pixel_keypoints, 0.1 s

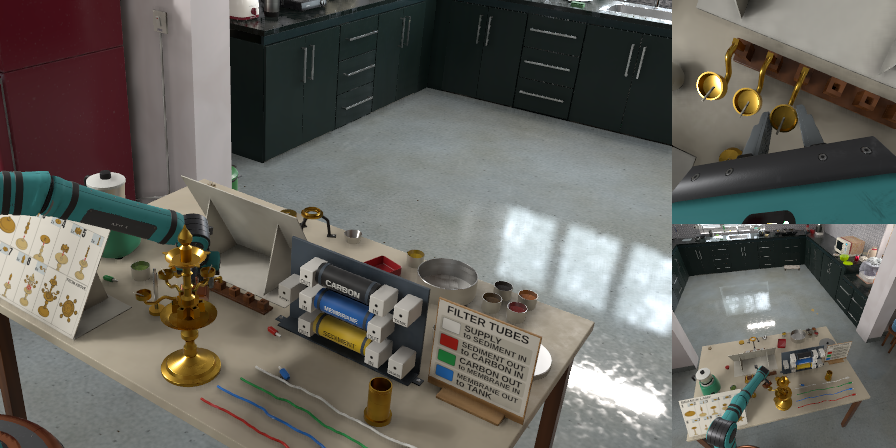R -365 161 2060, -2 61 79, 100 1 2, 35. Base. Camera 1173, 5 -89 -46

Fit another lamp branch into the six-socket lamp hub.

R361543497363580497371580497 B500500500
